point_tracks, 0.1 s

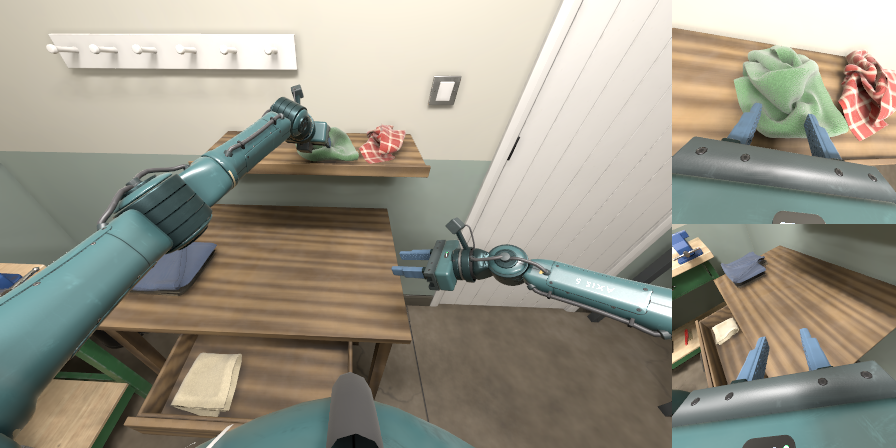R 155 92 586, -76 8 65, 51 -55 66, 44. L -56 -232 710, 18 -7 98, 98 13 -17, 61. Base. Head 3 40. Camera 1435, 0 -76 -64
0: (455.5, 263.2, 0.508)
1: (396.1, 271.3, 0.565)
2: (405.2, 253.4, 0.607)
10: (302.0, 129.2, 0.593)
11: (328.9, 142.7, 0.704)
12: (301.8, 140.6, 0.717)
base: (0.000, 0.000, 0.000)
head: (0.052, 0.700)

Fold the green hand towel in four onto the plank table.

0: (455.4, 263.2, 0.508)
1: (396.1, 271.5, 0.564)
2: (405.1, 253.5, 0.607)
10: (301.3, 129.7, 0.593)
11: (328.3, 143.1, 0.704)
12: (301.1, 141.0, 0.718)
